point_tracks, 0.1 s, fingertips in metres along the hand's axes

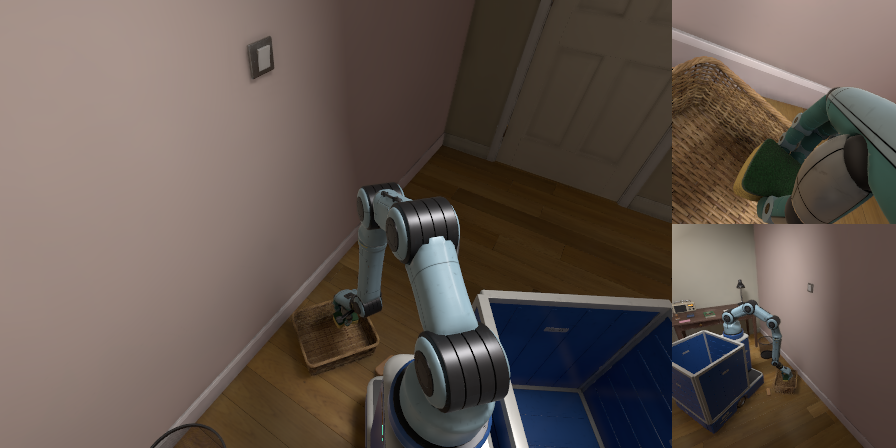R 28 358 1497, -1 72 70, -49 -61 62, 38, tips 18 23 149, 25 80 150, 5 79 149, -15 75 145, -33 75 130. Camera 1460, 1 -72 -70
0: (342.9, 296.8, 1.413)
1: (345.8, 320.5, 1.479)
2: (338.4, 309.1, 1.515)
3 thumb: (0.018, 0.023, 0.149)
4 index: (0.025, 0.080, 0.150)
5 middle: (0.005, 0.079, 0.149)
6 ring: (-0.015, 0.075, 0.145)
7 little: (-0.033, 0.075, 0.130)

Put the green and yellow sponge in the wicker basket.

0: (342.8, 298.4, 1.421)
1: (344.7, 320.4, 1.491)
2: (339.3, 312.0, 1.518)
3 thumb: (0.018, 0.031, 0.148)
4 index: (0.025, 0.076, 0.150)
5 middle: (0.005, 0.078, 0.148)
6 ring: (-0.015, 0.072, 0.145)
